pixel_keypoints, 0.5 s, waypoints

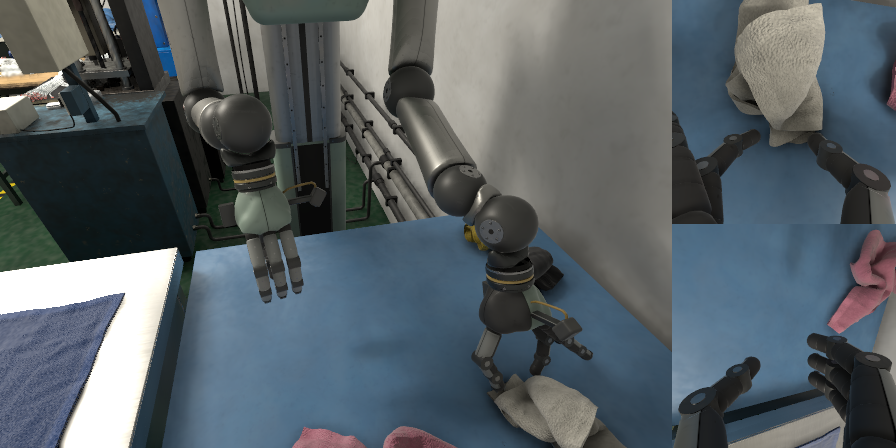R -91 85 535, 15 94 30, 31 25 -92, 50, tips 0 -35 145, 23 32 146, 0 33 147, -23 33 146. L 271 223 515, 18 96 23, -95 23 -21, 49, tips 0 35 145, 23 -102 129, 0 -33 147, -23 -103 129. Base. Camera 1378, -2 -78 -62

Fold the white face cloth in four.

R425470500438567504445595496t500499500i500501500m500500500r500500500 L671628517658744517693724514t500499500i500500500m500501500r500500500 B500500500
